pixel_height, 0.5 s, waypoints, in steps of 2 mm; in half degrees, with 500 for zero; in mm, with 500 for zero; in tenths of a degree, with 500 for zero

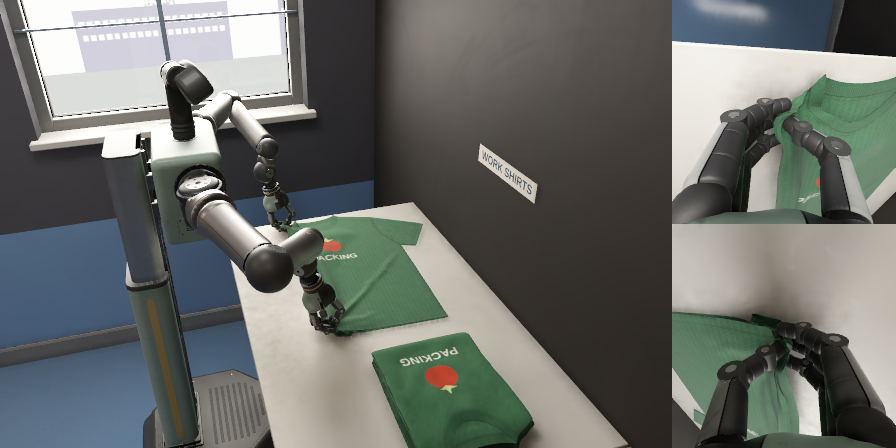R -38 1044 1264, 29 95 7, -92 30 -26, 2, tips 0 -6 142, 23 1 142, 0 14 146, -23 6 144. L -215 1046 1839, 23 97 6, 94 -24 25, 2, tips 0 7 142, 23 -1 143, 0 -13 147, -23 -4 144. Base. Camera 1874, -1 49 87, 100 2 0

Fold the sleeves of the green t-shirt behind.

R330324414501500499498t500515491i500499500m500486495r500494498 L283225413500500500498t500483490i500502498m500516494r500506497 B500500500
